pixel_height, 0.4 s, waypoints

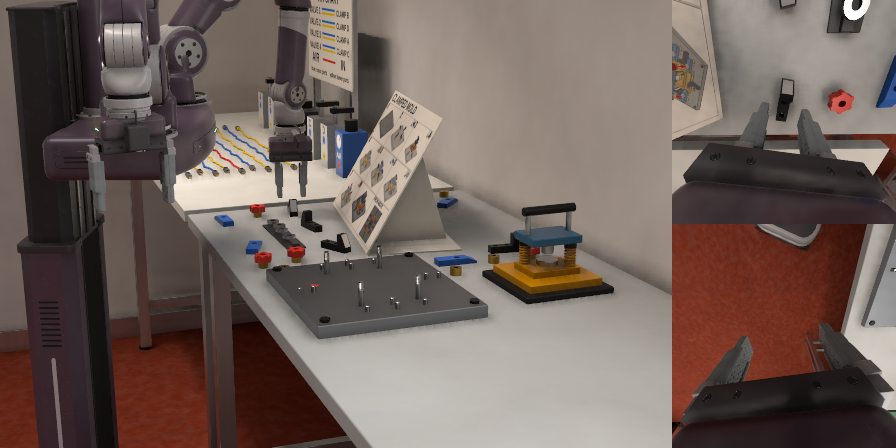R -306 363 1542, 0 100 0, 89 0 46, 94. L -109 542 2351, 0 100 0, -99 0 -12, 42. Base. Camera 592, 0 26 97, 100 1 0

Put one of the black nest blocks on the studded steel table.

R134197230 L292205016500500499500 B500500500
